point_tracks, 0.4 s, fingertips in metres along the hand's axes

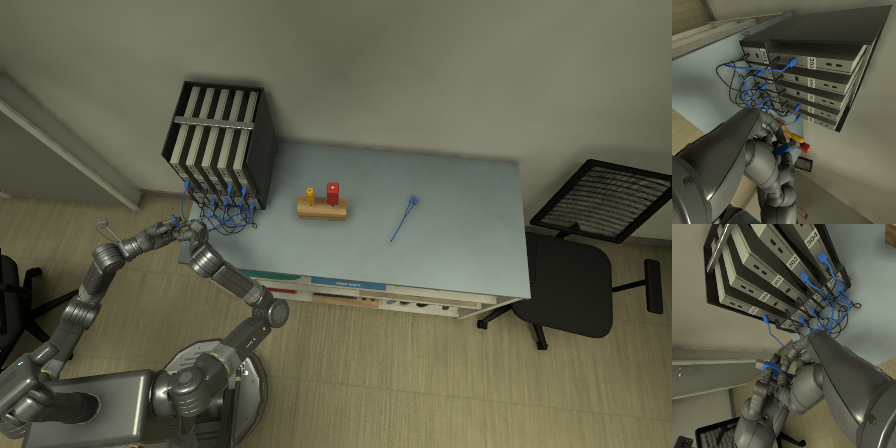R -506 11 1151, -93 -17 32, 36 -47 81, 0, tips 18 37 106, 20 52 108, 7 45 63, -10 42 56, -21 41 51. L -494 -8 1140, 93 -34 -13, -3 28 -96, 7, tips 19 -31 107, 20 -60 108, 7 -45 63, -10 -43 56, -22 -42 51. Base. Camera 1354, 1 -36 -93
0: (207.4, 233.4, 1.112)
1: (174.4, 228.1, 1.143)
2: (178.9, 225.1, 1.159)
3 thumb: (0.018, 0.037, 0.106)
4 index: (0.020, 0.052, 0.108)
5 middle: (0.007, 0.045, 0.063)
6 ring: (-0.010, 0.042, 0.056)
7 little: (-0.021, 0.041, 0.051)
10: (146.1, 233.3, 1.155)
11: (177.0, 221.6, 1.127)
12: (180.7, 219.3, 1.152)
13 thumb: (0.019, -0.031, 0.107)
14 index: (0.020, -0.060, 0.108)
15 middle: (0.007, -0.045, 0.063)
16 ring: (-0.010, -0.043, 0.056)
17 little: (-0.022, -0.042, 0.051)
base: (0.000, 0.000, 0.000)

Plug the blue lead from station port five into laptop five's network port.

0: (207.4, 233.5, 1.112)
1: (174.4, 228.2, 1.143)
2: (178.9, 225.2, 1.159)
3 thumb: (0.019, 0.049, 0.100)
4 index: (0.021, 0.040, 0.101)
5 middle: (0.007, 0.045, 0.062)
6 ring: (-0.010, 0.044, 0.055)
7 little: (-0.022, 0.042, 0.051)
10: (146.1, 233.3, 1.155)
11: (176.4, 221.9, 1.123)
12: (181.2, 218.9, 1.156)
13 thumb: (0.018, -0.027, 0.106)
14 index: (0.018, -0.066, 0.108)
15 middle: (0.007, -0.044, 0.073)
16 ring: (-0.010, -0.040, 0.064)
17 little: (-0.022, -0.040, 0.056)
